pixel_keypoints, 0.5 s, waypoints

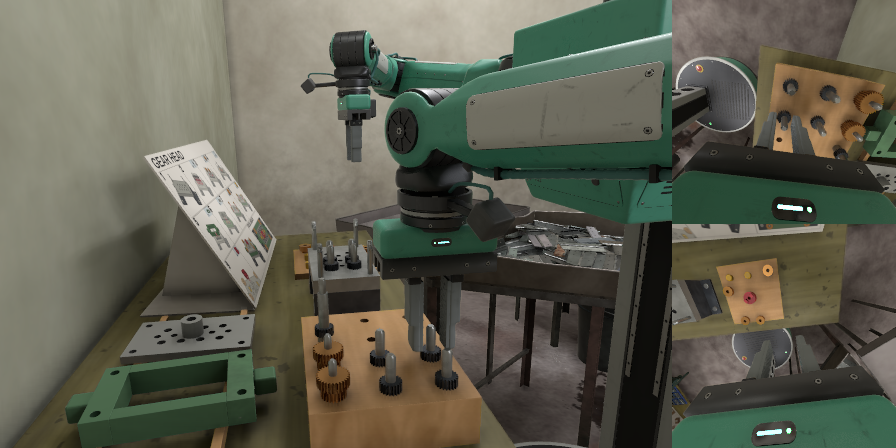R 38 -144 956, 3 97 23, -17 -23 96, 36. L 98 114 467, 3 97 24, -99 6 -10, 22. Camera 1141, -4 -97 -24

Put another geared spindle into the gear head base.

R516308500 L596495499584665501603662497
